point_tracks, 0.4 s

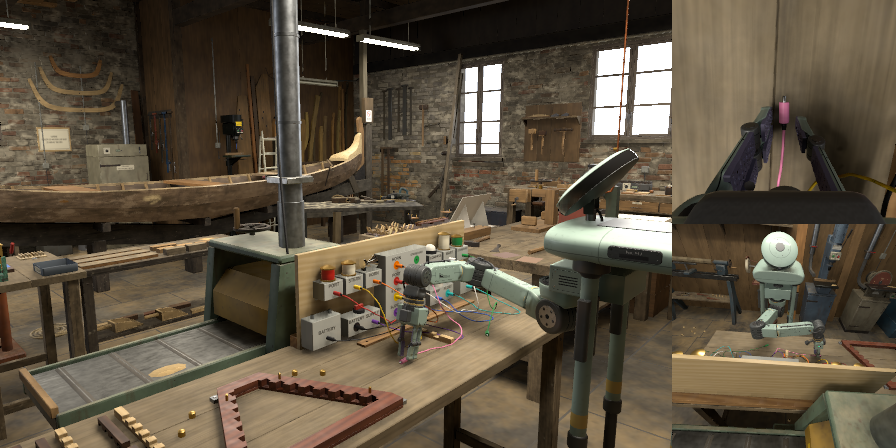R 225 407 1638, -14 99 -1, -73 -10 68, 30. Base. Camera 698, -2 -99 -16
0: (411.0, 313.5, 1.639)
1: (412.2, 353.0, 1.621)
2: (399.3, 348.9, 1.655)
base: (0.000, 0.000, 0.000)

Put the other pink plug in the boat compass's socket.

0: (410.9, 316.4, 1.641)
1: (412.1, 355.9, 1.623)
2: (399.3, 351.7, 1.656)
